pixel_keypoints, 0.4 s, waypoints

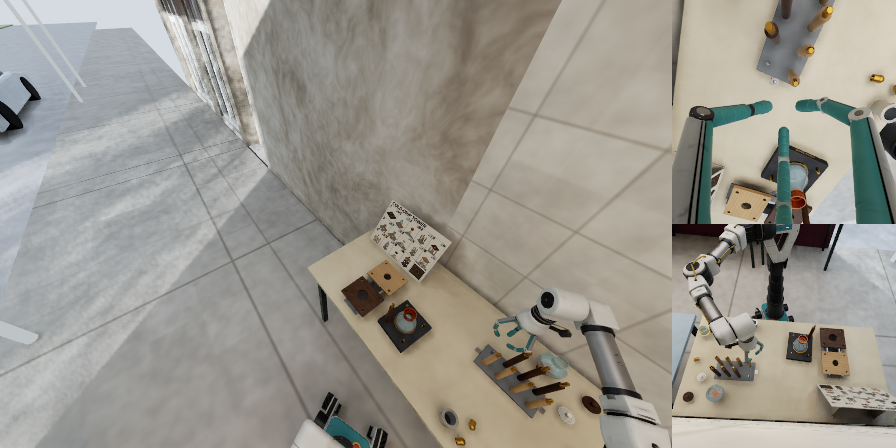R 640 429 844, 0 70 71, -87 35 -35, 35, tips 0 -24 200, 21 12 200, -21 12 200. Base. Camera 1150, -1 -70 -71

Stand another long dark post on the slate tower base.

R719668478700679481692691481t500500500i500500500m500500500 B500500500
